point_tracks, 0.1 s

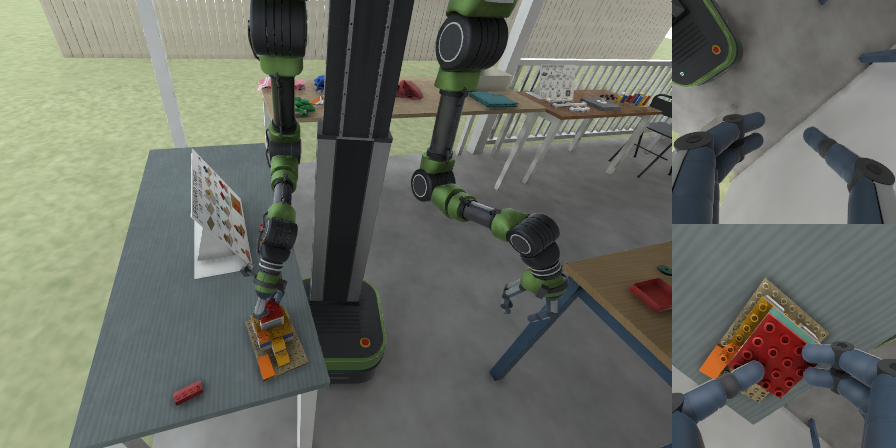R -186 236 912, -9 76 64, 33 -59 74, 32, tips 0 -25 127, 12 24 130, -12 24 130. L 468 222 816, -8 76 64, 84 40 -37, 38, tips 0 28 146, 12 -27 146, -12 -27 147. Base. Camera 879, 8 -76 -65
0: (267.6, 278.8, 0.835)
1: (265.0, 313.7, 0.893)
2: (273.7, 299.4, 0.932)
3: (0.000, -0.025, 0.127)
4: (0.012, 0.024, 0.130)
5: (-0.012, 0.024, 0.130)
10: (543.4, 280.0, 0.739)
11: (532.0, 316.4, 0.806)
12: (508.2, 305.1, 0.827)
13: (0.000, 0.028, 0.146)
14: (0.012, -0.027, 0.146)
15: (-0.012, -0.027, 0.147)
base: (0.000, 0.000, 0.000)

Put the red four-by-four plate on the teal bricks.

0: (267.8, 278.8, 0.836)
1: (266.5, 311.4, 0.900)
2: (272.7, 301.3, 0.927)
3: (0.000, -0.022, 0.126)
4: (0.012, 0.020, 0.129)
5: (-0.012, 0.020, 0.129)
10: (543.5, 280.0, 0.738)
11: (532.0, 316.4, 0.805)
12: (508.3, 305.1, 0.826)
13: (0.000, 0.027, 0.145)
14: (0.012, -0.026, 0.146)
